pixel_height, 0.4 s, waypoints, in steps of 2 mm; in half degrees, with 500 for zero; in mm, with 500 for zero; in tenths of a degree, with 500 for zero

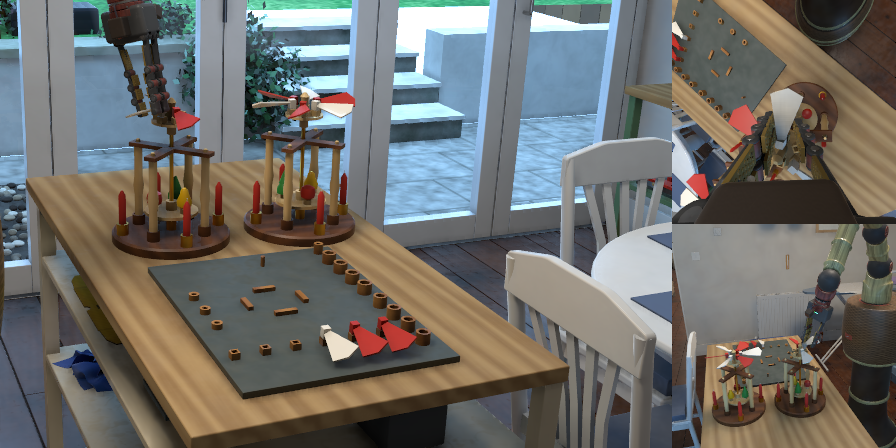R -320 481 1965, 25 95 -16, -88 30 38, 27. Base. Camera 1561, 2 33 94, 100 -5 0

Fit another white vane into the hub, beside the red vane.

R149106537500500500510 B500500500
